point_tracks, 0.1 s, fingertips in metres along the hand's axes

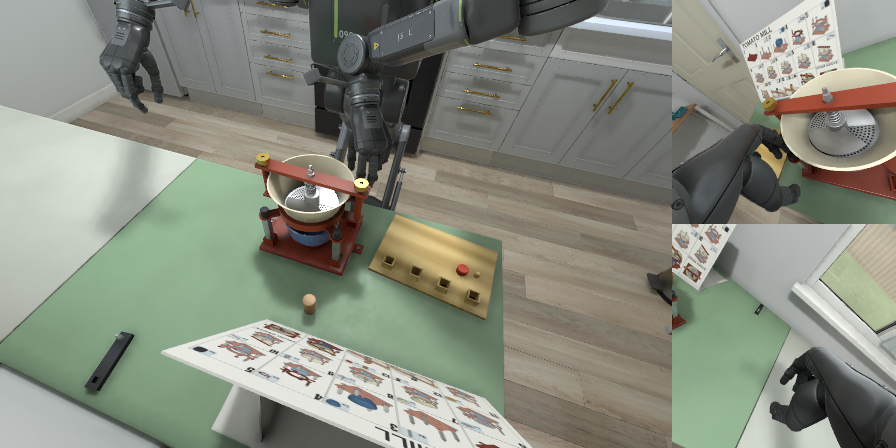R -398 -261 639, -3 65 76, -33 71 -62, 16, tips 15 25 124, 15 69 125, 7 44 74, -10 40 66, -21 39 60. L 44 -108 643, -11 67 74, -31 -73 61, 46, tips 15 -17 125, 24 -79 127, 6 -77 125, -10 -40 66, -21 -39 60. Base. Camera 562, 3 -65 -76
0: (120.0, 38.1, 0.547)
1: (155.0, 97.1, 0.650)
2: (142.9, 104.9, 0.628)
3 thumb: (0.015, 0.025, 0.124)
4 index: (0.015, 0.069, 0.125)
5 middle: (0.007, 0.044, 0.074)
6 ring: (-0.010, 0.040, 0.066)
7 little: (-0.021, 0.039, 0.060)
10: (366.2, 121.9, 0.555)
11: (350.3, 163.7, 0.663)
12: (361.0, 182.9, 0.623)
13 thumb: (0.015, -0.017, 0.125)
14 index: (0.024, -0.079, 0.127)
15 middle: (0.006, -0.077, 0.125)
16 ring: (-0.010, -0.040, 0.066)
17 little: (-0.021, -0.039, 0.060)
base: (0.000, 0.000, 0.000)

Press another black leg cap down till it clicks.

0: (120.1, 38.0, 0.548)
1: (155.1, 97.0, 0.650)
2: (142.9, 104.7, 0.628)
4 index: (0.016, 0.068, 0.125)
5 middle: (0.006, 0.044, 0.074)
10: (367.3, 119.0, 0.550)
11: (351.1, 161.2, 0.659)
12: (361.9, 180.6, 0.619)
14 index: (0.024, -0.077, 0.126)
16 ring: (-0.010, -0.040, 0.067)
17 little: (-0.021, -0.039, 0.059)
